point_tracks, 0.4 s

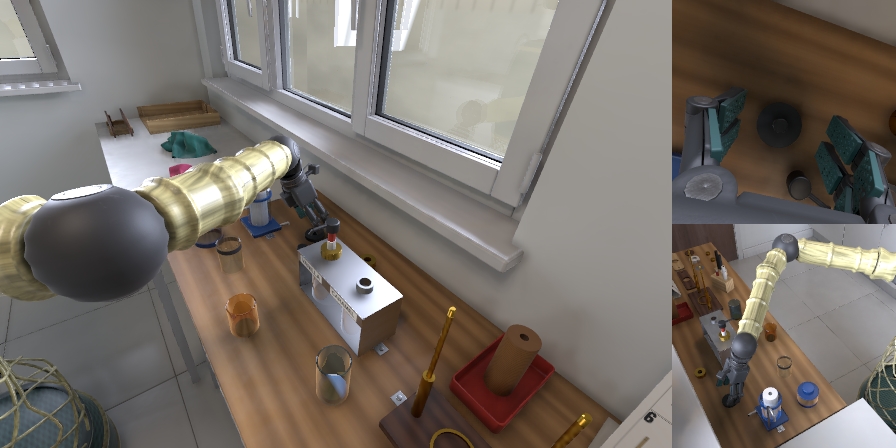R -62 -17 920, 29 64 71, 58 47 -66, 82. Camera 572, 4 -83 -56
0: (297.4, 186.9, 0.835)
1: (303.9, 209.3, 0.954)
2: (323.0, 225.7, 0.886)

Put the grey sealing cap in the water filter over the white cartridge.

0: (301.4, 196.6, 0.860)
1: (307.3, 217.2, 0.979)
2: (326.2, 233.8, 0.911)
